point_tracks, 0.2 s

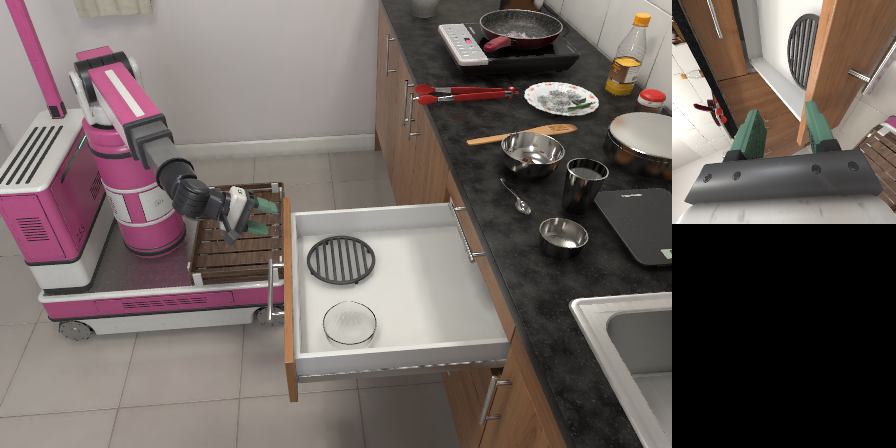R -166 -13 1294, 86 24 44, -43 82 38, 50. Camera 1624, -2 -76 -65
0: (217.6, 204.5, 1.240)
1: (271.3, 205.4, 1.280)
2: (260.3, 229.3, 1.307)

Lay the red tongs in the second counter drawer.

0: (235.1, 183.7, 1.235)
1: (286.7, 185.7, 1.289)
2: (273.5, 212.1, 1.308)
